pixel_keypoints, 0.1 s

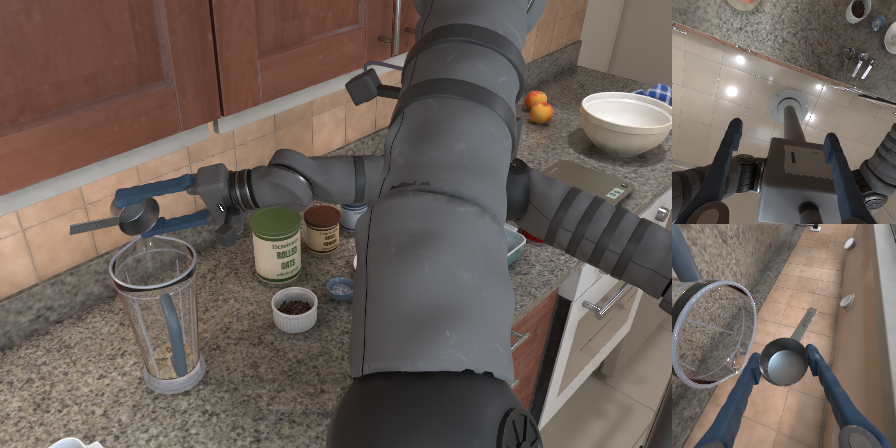R -310 -17 991, -97 19 15, -24 -56 -80, 66. L 106 33 602, 0 83 55, 59 -45 67, 124. Camera 1767, 0 -83 -55

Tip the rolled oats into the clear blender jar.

R374459502313505493292454516
